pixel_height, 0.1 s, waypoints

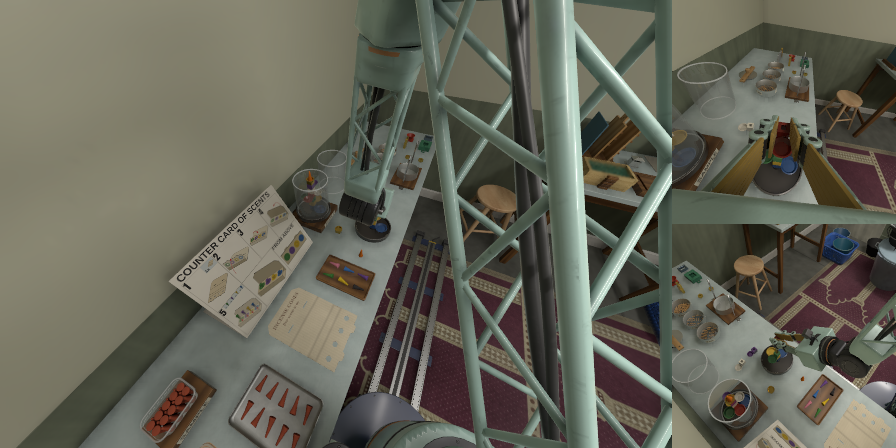R 163 564 642, 30 57 76, 93 0 -37, 22. Base. Camera 781, 0 76 66, 100 0 0

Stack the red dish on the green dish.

R377194211500500500490 B501500500
